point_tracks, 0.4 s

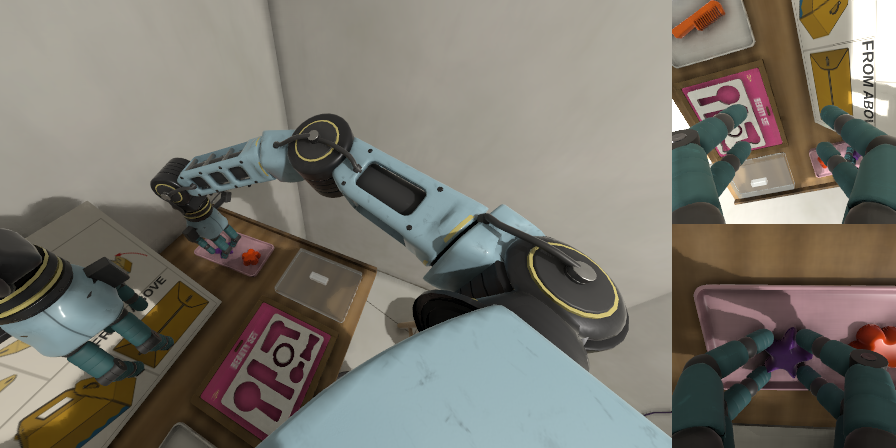R -299 60 608, 0 64 77, 94 27 -22, 17, tips 19 -16 129, 19 17 130, -19 19 130, -19 -20 131. L -262 143 303, 0 64 77, -77 -49 41, 60, tips 19 38 131, 19 -38 131, -19 -38 131, -19 38 131. Base. Head -38 50. Camera 525, 0 -64 -77
0: (201.3, 215.6, 0.516)
1: (215.6, 243.7, 0.612)
2: (227.4, 247.9, 0.604)
3: (0.019, -0.016, 0.129)
4: (0.019, 0.017, 0.130)
5: (-0.019, 0.019, 0.130)
6: (-0.019, -0.020, 0.131)
10: (47.7, 296.0, 0.211)
11: (122.7, 312.5, 0.319)
12: (148.3, 354.5, 0.287)
13: (0.019, 0.038, 0.131)
14: (0.019, -0.038, 0.131)
15: (-0.019, -0.038, 0.131)
16: (-0.019, 0.038, 0.131)
base: (0.000, 0.000, 0.000)
head: (-0.665, 0.874)

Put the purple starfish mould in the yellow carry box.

0: (196.0, 192.4, 0.461)
1: (215.4, 228.2, 0.556)
2: (222.7, 230.7, 0.551)
3: (0.019, -0.010, 0.127)
4: (0.019, 0.006, 0.126)
5: (-0.019, 0.005, 0.126)
6: (-0.019, -0.005, 0.126)
10: (47.5, 295.7, 0.211)
11: (122.5, 312.3, 0.319)
12: (148.1, 354.4, 0.287)
13: (0.019, 0.039, 0.131)
